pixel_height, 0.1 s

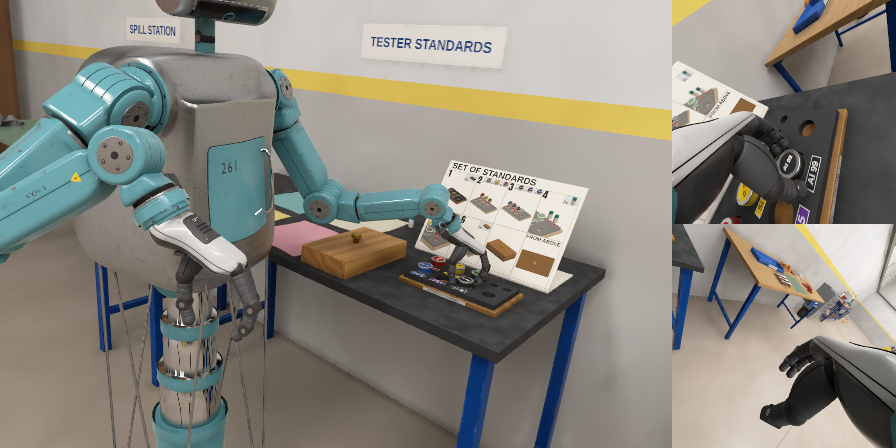R -125 320 587, 0 100 0, 96 0 -29, 56, tips 15 11 125, 21 82 125, 4 82 125. L 364 504 1220, 0 100 0, -99 0 -17, 54, tips 15 -12 124, 22 -81 125, 4 -81 126. Base. Camera 548, 2 30 95, 100 -8 0

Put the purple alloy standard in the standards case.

R214319227500500500501t500499500i500500500m500500500 L466269068500500500501t500500500i500500500m500500500
